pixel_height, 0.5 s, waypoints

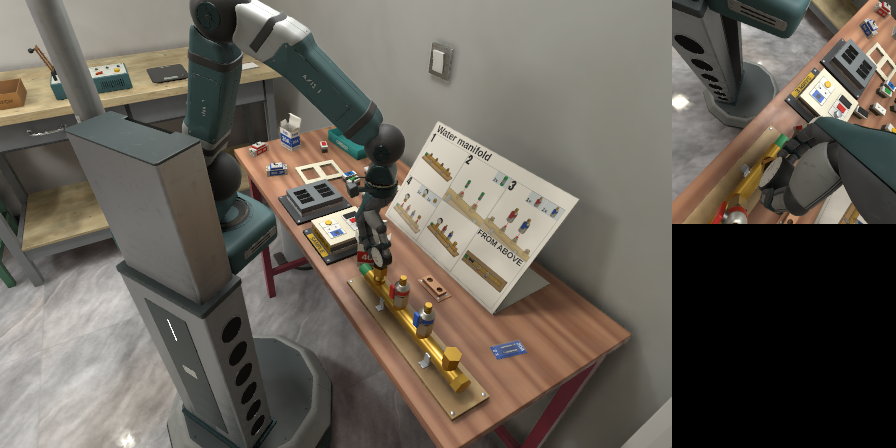R 88 582 634, 27 80 -53, -37 60 71, 43, tips 15 17 124, 21 75 125, 4 76 125. Base. Camera 721, 0 62 78, 100 1 0

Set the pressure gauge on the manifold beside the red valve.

R378254127500502500485t501512498i500492499m500495499 B500500500
